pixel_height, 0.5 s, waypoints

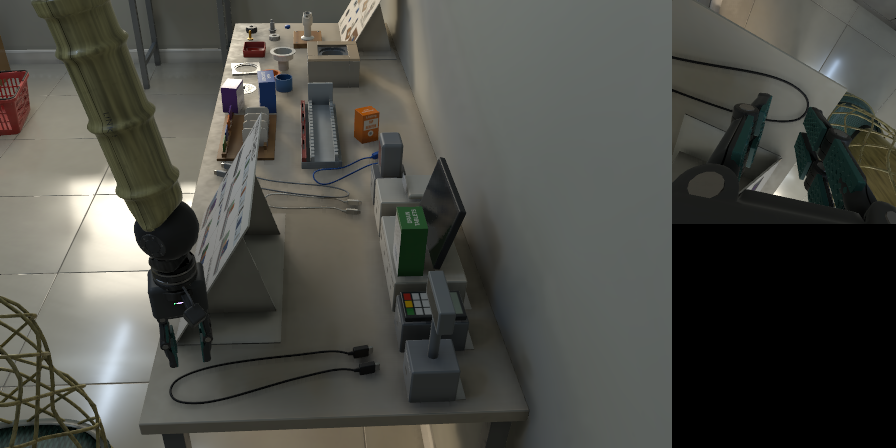R -226 743 712, 0 100 1, -97 1 -25, 38. Base. Camera 853, 1 58 82, 100 -1 0

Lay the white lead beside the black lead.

R167366056500523500500 B500500500
